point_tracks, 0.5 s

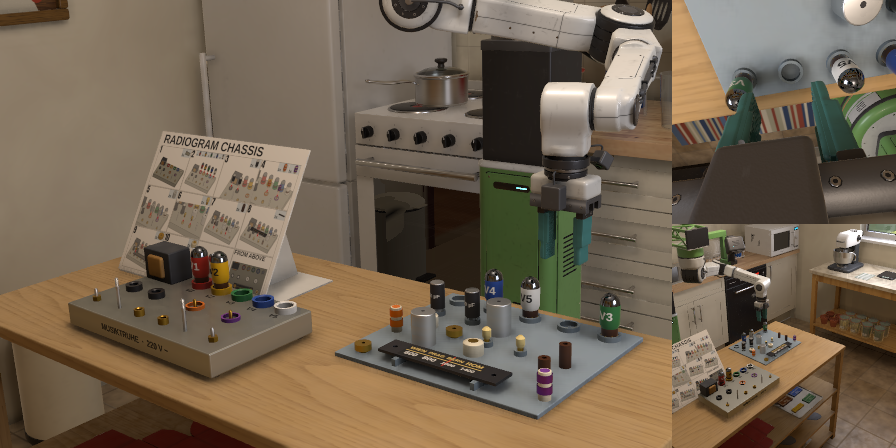R 351 44 1471, 5 96 28, -75 -15 65, 46. Base. Camera 608, -5 -96 -27
0: (564.7, 175.5, 1.437)
1: (582.5, 255.2, 1.449)
2: (544.2, 247.9, 1.492)
base: (0.000, 0.000, 0.000)

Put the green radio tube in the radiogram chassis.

0: (612.1, 202.0, 1.428)
1: (630.3, 282.0, 1.439)
2: (590.2, 274.2, 1.482)
